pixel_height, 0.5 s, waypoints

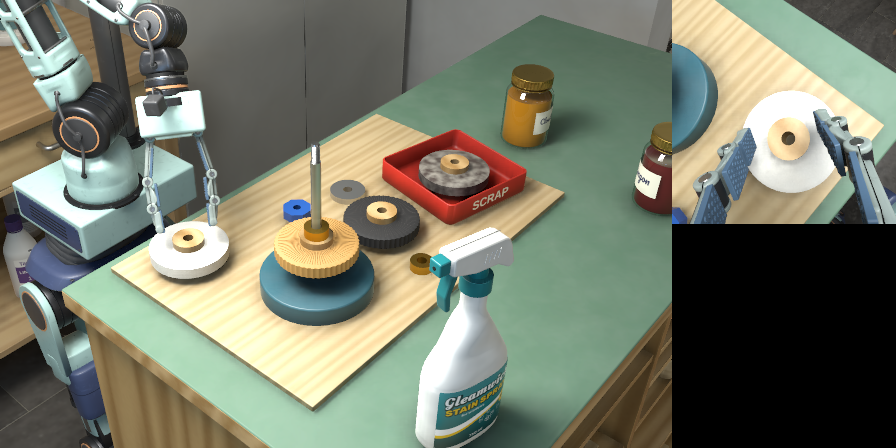R -224 747 1032, 12 87 -48, -97 1 -23, 65. Base. Camera 842, 0 59 80, 100 0 0

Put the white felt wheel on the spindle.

R186228068500501501500 B500500500
